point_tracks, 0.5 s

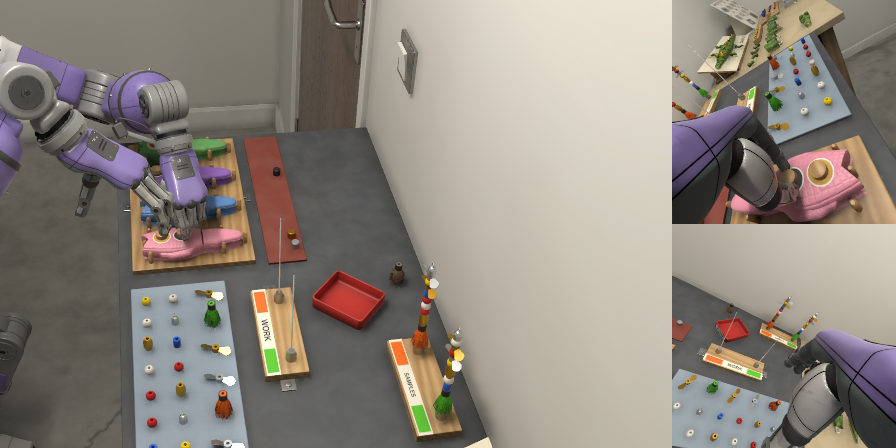R -289 -15 1207, -6 76 65, 100 9 -2, 96, tips 15 -12 123, 21 106 124, 4 106 125, -13 107 122. L -272 7 1558, -6 76 65, -44 -60 67, 6, tips 15 -32 124, 16 -63 126, 7 -44 67, -10 -41 59. Base. Camera 1088, 6 -76 -65
0: (114.3, 140.0, 1.129)
1: (81.5, 208.6, 1.208)
2: (165.8, 215.8, 1.206)
3: (0.015, -0.012, 0.123)
4: (0.021, 0.106, 0.124)
5: (0.004, 0.106, 0.125)
6: (-0.013, 0.107, 0.122)
10: (176.7, 172.8, 1.480)
11: (178.4, 222.8, 1.566)
12: (183.2, 231.6, 1.549)
13: (0.015, -0.032, 0.124)
14: (0.016, -0.063, 0.126)
15: (0.007, -0.044, 0.067)
16: (-0.010, -0.041, 0.059)
base: (0.000, 0.000, 0.000)

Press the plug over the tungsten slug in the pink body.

10: (176.8, 172.7, 1.480)
11: (178.0, 221.8, 1.568)
12: (183.8, 232.3, 1.547)
13: (0.015, -0.029, 0.125)
14: (0.015, -0.067, 0.126)
